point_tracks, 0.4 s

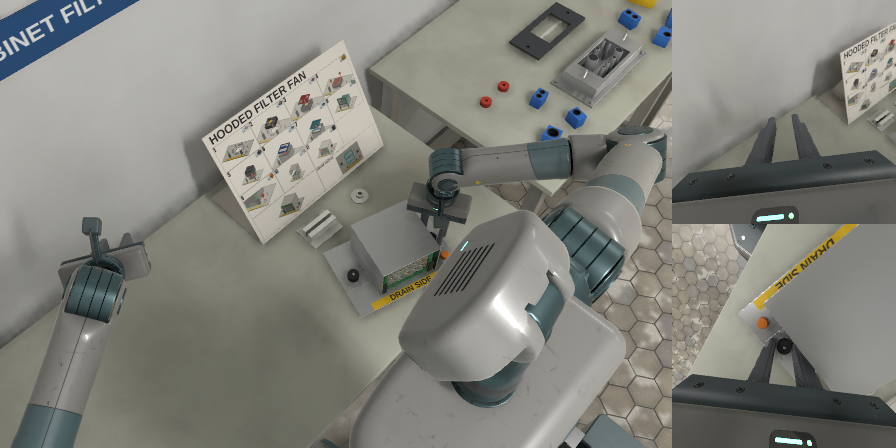R 222 29 1449, 1 53 85, -95 -25 17, 30. L -395 36 1120, -22 -25 94, 95 -26 15, 30. Camera 1273, -1 -53 -85
0: (436.9, 207.3, 1.348)
1: (440.7, 238.4, 1.445)
2: (419.7, 232.8, 1.454)
10: (106.6, 263.3, 1.007)
11: (129.3, 239.2, 1.124)
12: (101.3, 246.4, 1.116)

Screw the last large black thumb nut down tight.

0: (436.2, 207.5, 1.348)
1: (437.6, 239.1, 1.444)
2: (422.1, 232.3, 1.455)
10: (106.3, 263.5, 1.007)
11: (129.1, 239.3, 1.124)
12: (101.1, 246.6, 1.116)
